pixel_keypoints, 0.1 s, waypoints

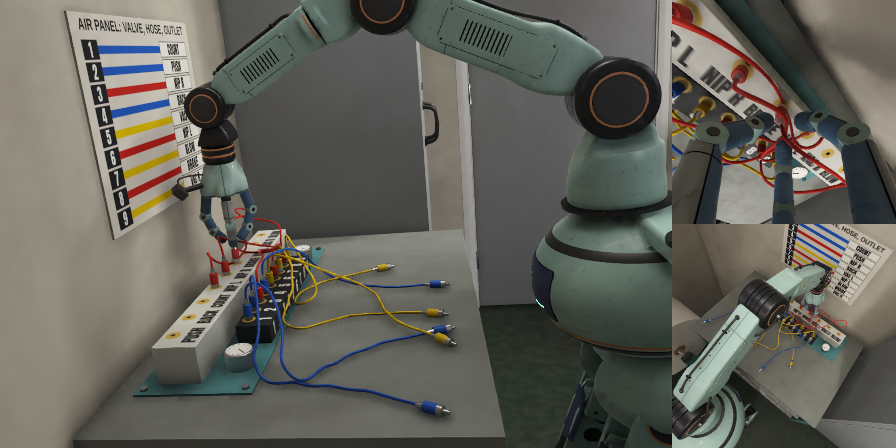R -198 23 1154, 9 93 37, -22 -34 91, 24, tips 0 -20 147, 18 10 147, -18 10 146. Base. Camera 1271, -11 -96 -26

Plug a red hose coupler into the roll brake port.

R386431502397526504396515498t500503500i496498500m503499501 B499500500
